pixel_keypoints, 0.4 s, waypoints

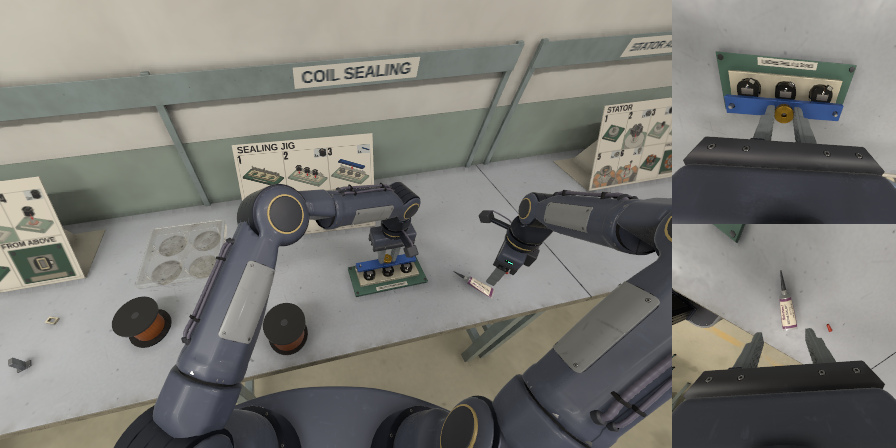R 413 121 734, 0 66 75, 60 -60 53, 60. L 146 95 813, 0 66 75, -98 16 -14, 26. Base. Head 0 49. Camera 741, 0 -66 -75

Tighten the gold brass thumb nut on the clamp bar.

R681526499653585500663553499 L556508499543545509556551490 B500500500 E499500
